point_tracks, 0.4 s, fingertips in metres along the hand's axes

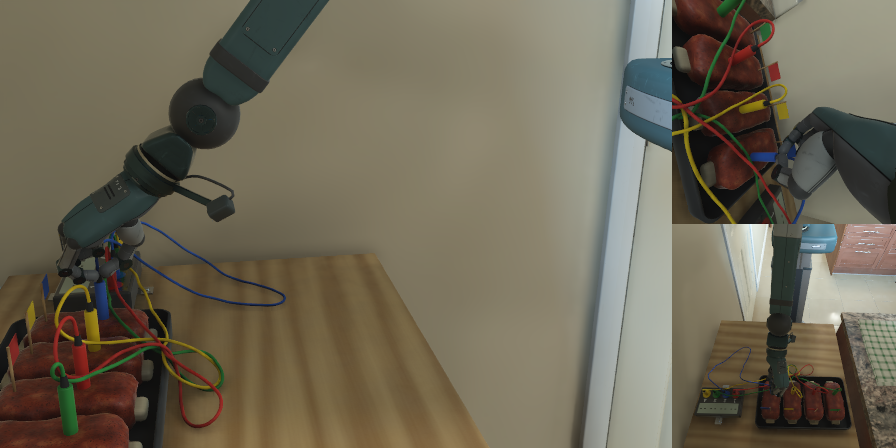R -278 63 881, -24 73 64, -83 18 -52, 0, tips 17 37 107, 19 52 109, 6 45 63. Base. Camera 444, 0 -95 -32
0: (99.8, 199.3, 0.805)
1: (103.5, 275.3, 0.886)
2: (86.3, 279.0, 0.876)
3 thumb: (0.017, 0.037, 0.107)
4 index: (0.019, 0.052, 0.109)
5 middle: (0.006, 0.045, 0.063)
base: (0.000, 0.000, 0.000)

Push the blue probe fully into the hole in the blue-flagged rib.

0: (99.8, 189.2, 0.798)
1: (104.4, 266.5, 0.880)
2: (84.4, 270.7, 0.868)
3 thumb: (0.018, 0.032, 0.106)
4 index: (0.018, 0.062, 0.108)
5 middle: (0.006, 0.044, 0.072)
